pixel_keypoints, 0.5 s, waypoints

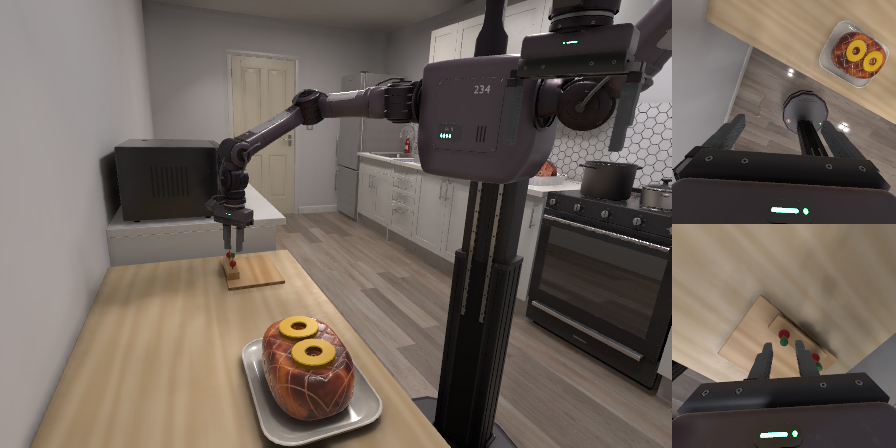R -312 68 1138, -9 96 28, -92 -18 34, 32. L 281 -108 472, -3 96 27, -70 -21 69, 110. Base. Camera 490, 3 -96 -27

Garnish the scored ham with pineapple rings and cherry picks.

R398488505404547506390541506 L740215500669367500783375500 B500500500
